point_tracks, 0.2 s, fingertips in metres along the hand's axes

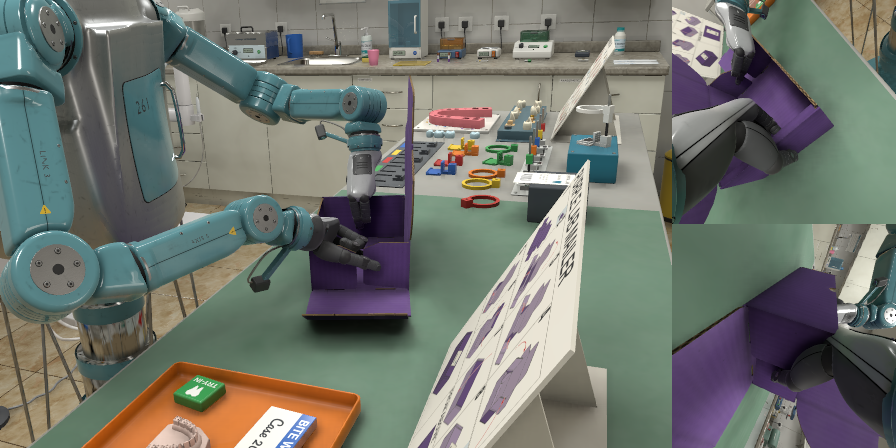R 58 60 1033, 88 46 8, 10 -35 93, 0, tips 15 39 124, 17 51 125, 7 45 63. L 47 -1 1242, 7 82 57, 2 -57 82, 1, tips 15 -34 123, 17 -53 122, 6 -47 64. Base. Camera 1300, -5 -94 -34
0: (304.6, 226.2, 1.024)
1: (371.5, 263.7, 1.024)
2: (372.1, 258.6, 1.043)
3 thumb: (0.015, 0.039, 0.124)
4 index: (0.017, 0.051, 0.125)
5 middle: (0.007, 0.045, 0.063)
10: (356.4, 167.6, 1.173)
11: (359.5, 219.1, 1.250)
12: (359.6, 225.6, 1.233)
13 thumb: (0.015, -0.034, 0.123)
14 index: (0.017, -0.053, 0.122)
15 middle: (0.006, -0.047, 0.064)
base: (0.000, 0.000, 0.000)

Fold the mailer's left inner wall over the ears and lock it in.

0: (305.1, 231.5, 1.026)
1: (372.7, 267.6, 1.026)
2: (373.2, 262.4, 1.044)
3 thumb: (0.019, 0.067, 0.111)
4 index: (0.023, 0.023, 0.111)
10: (357.1, 169.3, 1.178)
11: (360.2, 221.0, 1.254)
12: (360.3, 227.6, 1.235)
13 thumb: (0.015, -0.033, 0.123)
14 index: (0.018, -0.055, 0.122)
15 middle: (0.006, -0.047, 0.065)
